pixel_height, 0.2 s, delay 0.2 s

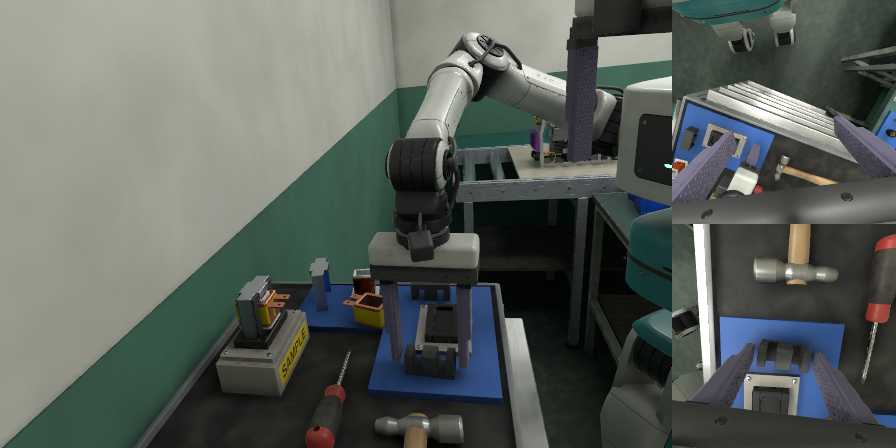R 78 397 529, 0 100 0, -95 0 32, 77. L 276 141 452, 0 100 0, 28 0 -96, 128. Base. Camera 429, -4 35 93, 99 12 0

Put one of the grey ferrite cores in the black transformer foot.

R429353028500500500480 L632160288 B500500500
